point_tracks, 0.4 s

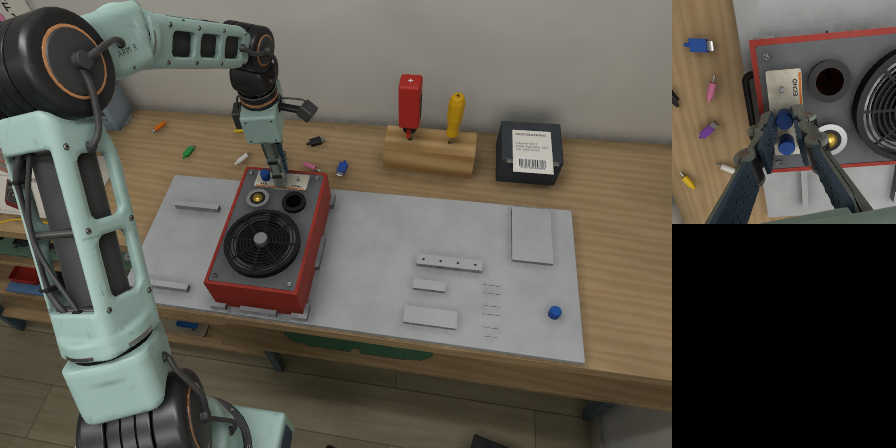R -108 -103 970, 9 57 82, 0 82 -57, 21. Base. Camera 862, -9 -56 -82
0: (266.4, 124.3, 0.872)
1: (279.7, 161.5, 0.982)
2: (278.3, 177.7, 0.959)
base: (0.000, 0.000, 0.000)

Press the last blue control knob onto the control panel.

0: (266.2, 123.7, 0.871)
1: (279.7, 158.8, 0.984)
2: (277.9, 179.7, 0.954)
